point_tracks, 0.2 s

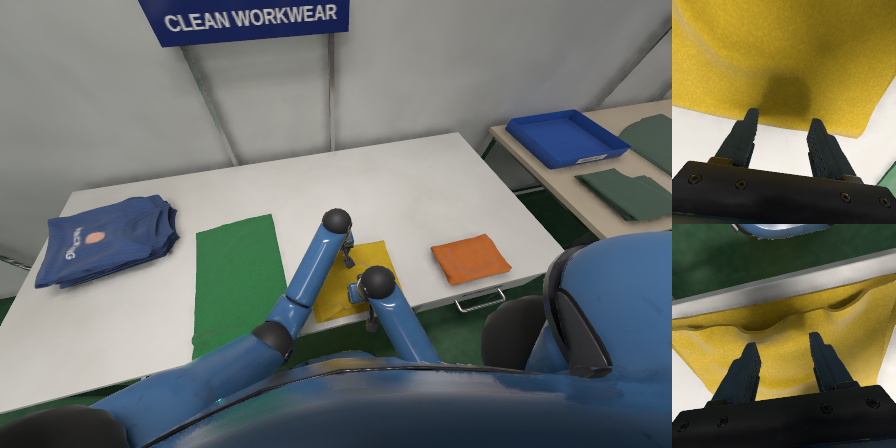R 77 221 727, -7 41 91, -98 16 -15, 55. L 4 95 810, 1 44 90, -98 19 -9, 55. Base. Head -12 55. Camera 1596, 0 -57 -82
0: (367.4, 288.6, 0.618)
1: (371.5, 292.1, 0.733)
2: (348.0, 297.0, 0.722)
10: (336.1, 237.1, 0.702)
11: (325.5, 252.8, 0.807)
12: (346.8, 248.4, 0.813)
base: (0.000, 0.000, 0.000)
head: (-0.211, 0.961)

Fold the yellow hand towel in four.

0: (366.7, 286.4, 0.624)
1: (371.5, 291.6, 0.737)
2: (348.2, 296.5, 0.726)
10: (342.7, 231.2, 0.722)
11: (331.4, 249.2, 0.822)
12: (352.3, 244.9, 0.830)
